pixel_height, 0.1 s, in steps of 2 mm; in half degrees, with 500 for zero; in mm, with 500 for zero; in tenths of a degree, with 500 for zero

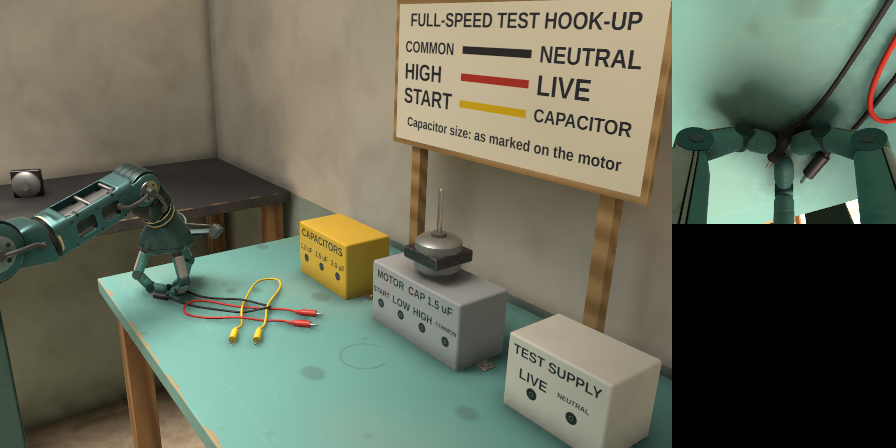R -316 503 1081, 0 100 0, -36 0 -93, 16, tips 0 -18 136, 14 8 136, -14 8 136. Base. Camera 1341, 0 32 95, 100 0 0

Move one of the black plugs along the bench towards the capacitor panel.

R171292419500500500484t500504497i496497497m505497497 B500500500
